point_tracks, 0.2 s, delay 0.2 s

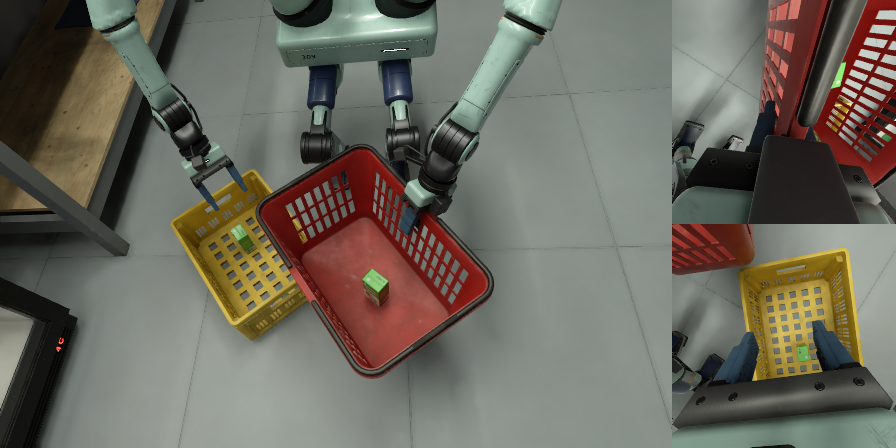R -261 -69 1033, 40 74 55, -79 58 -20, 70. L 162 1 900, -20 65 74, -82 30 -49, 24. Camera 1191, -13 -48 -87
0: (199.2, 153.7, 0.967)
1: (243.0, 184.2, 1.042)
2: (211.7, 205.1, 1.023)
10: (432.2, 183.0, 0.812)
11: (403.7, 226.8, 0.889)
12: (419.1, 220.5, 0.911)

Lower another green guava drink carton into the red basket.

0: (202.8, 172.5, 1.083)
1: (241.8, 199.5, 1.156)
2: (213.3, 218.0, 1.138)
10: (433.4, 181.6, 0.812)
11: (407.9, 224.4, 0.893)
12: (414.7, 221.8, 0.903)
